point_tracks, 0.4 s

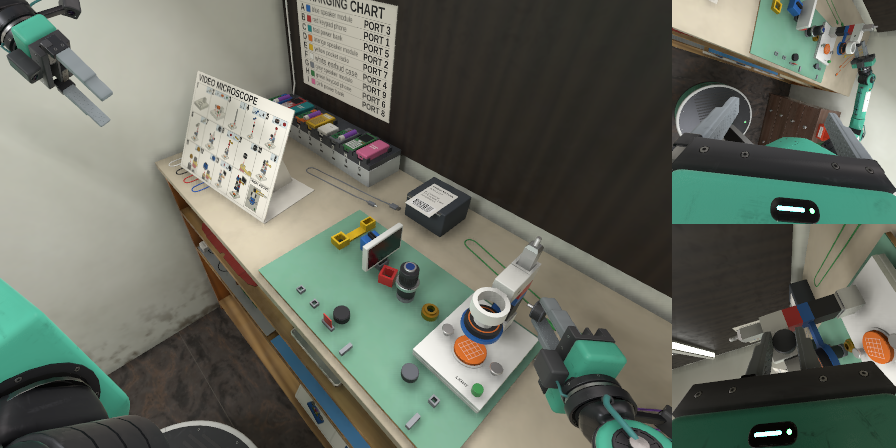R 310 135 534, 7 -52 85, -4 85 53, 28. L -376 -190 577, 63 69 34, 55 -9 -83, 110. Camera 651, -3 -73 -68
0: (587.4, 388.3, 0.432)
1: (550.7, 302.3, 0.521)
2: (539.3, 325.8, 0.546)
10: (30.2, 39.4, 0.536)
11: (99.8, 88.1, 0.523)
12: (99.3, 118.0, 0.631)

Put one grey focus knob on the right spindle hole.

0: (580.5, 378.6, 0.440)
1: (544.1, 300.8, 0.534)
2: (537.8, 310.1, 0.546)
10: (29.9, 39.7, 0.536)
11: (99.5, 88.2, 0.523)
12: (99.1, 118.3, 0.631)
